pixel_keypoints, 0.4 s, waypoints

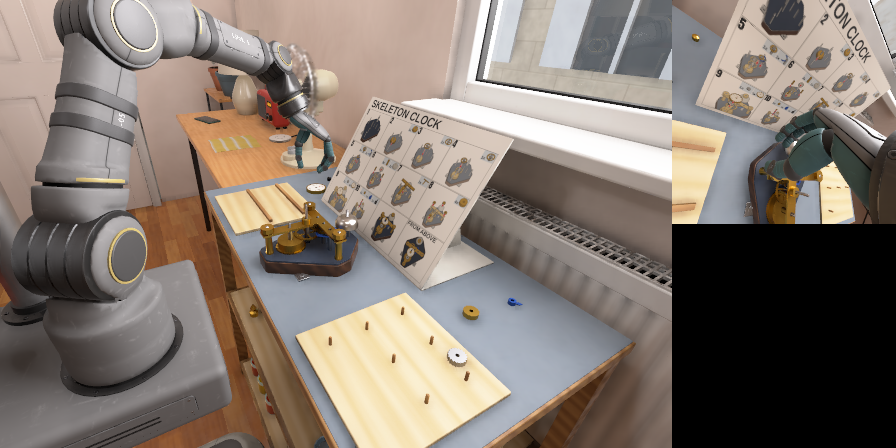R -56 -129 774, -19 89 41, 98 19 5, 29, tips 13 18 105, 20 60 105, 5 61 105. Base. Camera 428, 1 -87 -50

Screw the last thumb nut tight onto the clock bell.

R557365364520447355538456382t500500500i500500500m500500500
